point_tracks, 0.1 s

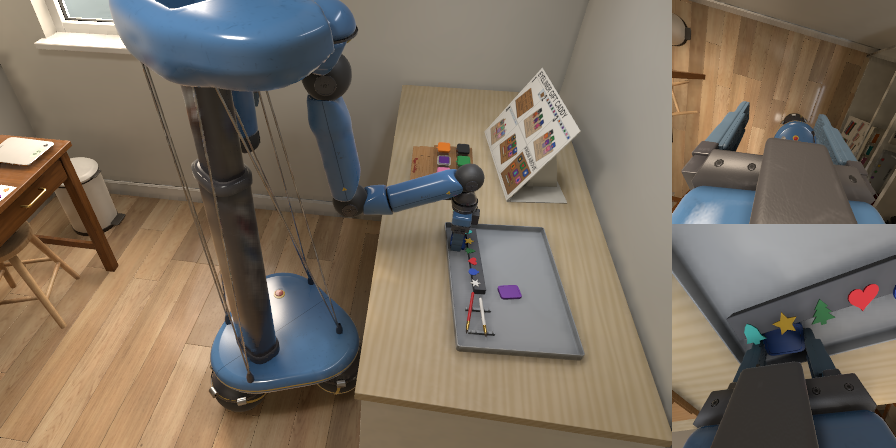R 352 45 1413, 2 74 67, -24 66 -71, 54. L -353 -469 1841, -4 52 85, 99 11 -2, 94. Base. Camera 1840, -1 -74 -67
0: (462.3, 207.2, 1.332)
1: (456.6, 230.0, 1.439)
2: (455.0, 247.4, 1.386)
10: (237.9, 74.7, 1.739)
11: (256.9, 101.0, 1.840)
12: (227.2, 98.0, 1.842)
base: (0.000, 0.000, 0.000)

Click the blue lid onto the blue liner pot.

0: (463.1, 209.0, 1.326)
1: (457.8, 233.3, 1.429)
2: (454.9, 248.1, 1.384)
10: (238.0, 74.7, 1.739)
11: (257.1, 101.0, 1.840)
12: (227.3, 98.0, 1.842)
